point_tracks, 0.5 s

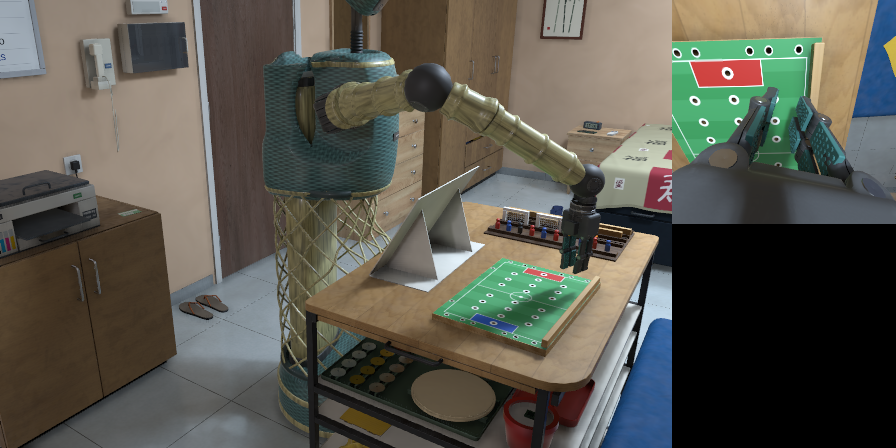R 644 106 1612, 0 94 34, 56 28 -78, 26. Base. Camera 749, -1 -94 -34
0: (579.6, 220.4, 1.571)
1: (566.0, 259.3, 1.630)
2: (581.0, 265.0, 1.594)
base: (0.000, 0.000, 0.000)

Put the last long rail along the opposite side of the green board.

0: (577.5, 203.3, 1.684)
1: (566.5, 239.9, 1.746)
2: (577.0, 245.7, 1.704)
base: (0.000, 0.000, 0.001)
